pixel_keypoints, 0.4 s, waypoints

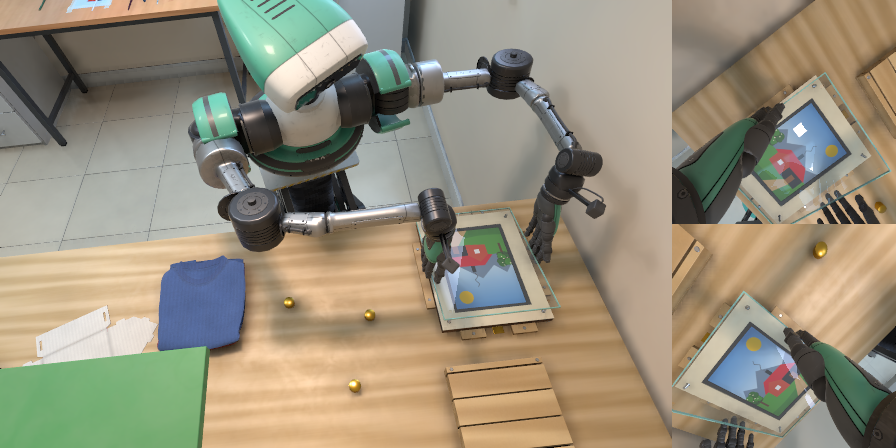R 289 71 924, 83 18 52, -54 48 70, 30, tips 55 104 74, 27 144 96, 5 154 101, -18 145 97, -40 123 85. L 394 44 930, -76 52 40, -65 -50 -58, 29, tips 56 -104 74, 27 -143 97, 4 -154 101, -18 -145 97, -40 -123 85. Base. Camera 922, -6 -56 -82

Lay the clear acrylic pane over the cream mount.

R590534506636539507622551502t500500500i499497503m500500500r501493507l500501499 L722489506668523509674534499t501501501i500505505m500503502r500503503 B500500500
